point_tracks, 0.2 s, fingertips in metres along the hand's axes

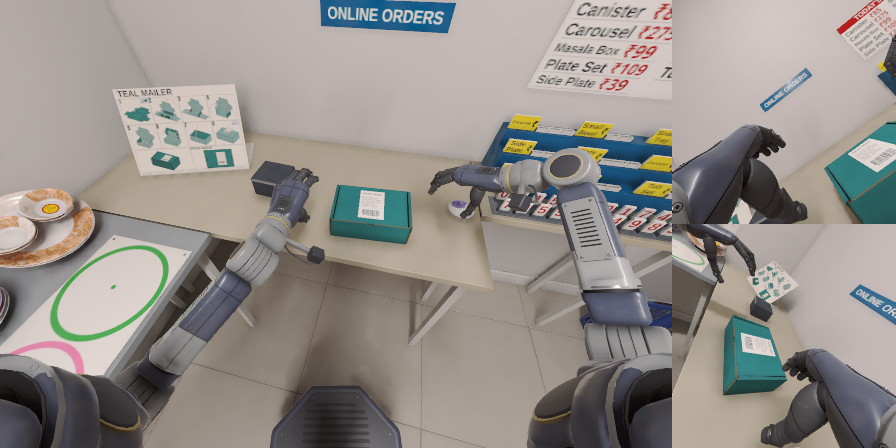R 291 -58 631, -17 49 85, -70 -67 25, 83, tips 15 -2 124, 21 96 125, 4 96 125, -12 96 122, -27 96 107. L -65 -64 610, 22 -12 97, -19 97 16, 83, tips 15 3 124, 21 -95 126, 4 -96 125, -12 -96 122, -28 -96 107. Base. Head 0 50. Camera 1470, 0 -64 -77
0: (479.0, 168.6, 0.528)
1: (464.4, 213.5, 0.618)
2: (431.7, 187.7, 0.643)
3 thumb: (0.015, -0.002, 0.124)
4 index: (0.021, 0.096, 0.125)
5 middle: (0.004, 0.096, 0.125)
6 ring: (-0.012, 0.096, 0.122)
7 little: (-0.027, 0.096, 0.107)
10: (290.0, 198.0, 0.494)
11: (305.4, 217.3, 0.618)
12: (312.6, 176.5, 0.602)
13 thumb: (0.015, 0.003, 0.124)
14 index: (0.021, -0.095, 0.126)
15 middle: (0.004, -0.096, 0.125)
16 ring: (-0.012, -0.096, 0.122)
17 little: (-0.028, -0.096, 0.107)
base: (0.000, 0.000, 0.000)
head: (-0.002, 0.874)

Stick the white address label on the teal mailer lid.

done
